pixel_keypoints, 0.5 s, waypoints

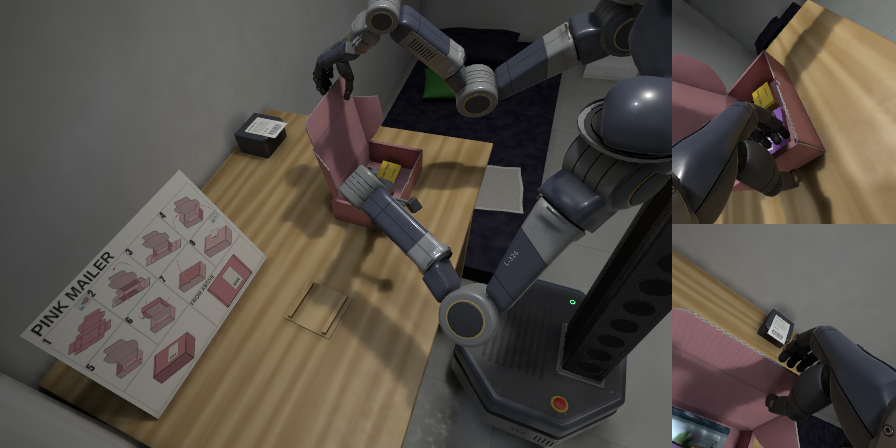R -2 -321 1006, 6 61 79, -89 -33 33, 46, tips 15 16 125, 21 77 125, 4 77 125, -12 78 122, -27 79 109. L 108 -25 1019, 1 60 80, -38 74 -55, 44, tips 15 -17 124, 21 -76 125, 4 -76 125, -12 -77 122, -27 -79 109. Base. Camera 1613, -14 -64 -76

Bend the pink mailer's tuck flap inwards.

R495232500507305503489298497t499509500i500492500m500491500r500490500l500490500 L547434500540494505546474496t500491500i500509500m500509500r500510500l500509500 B500500500
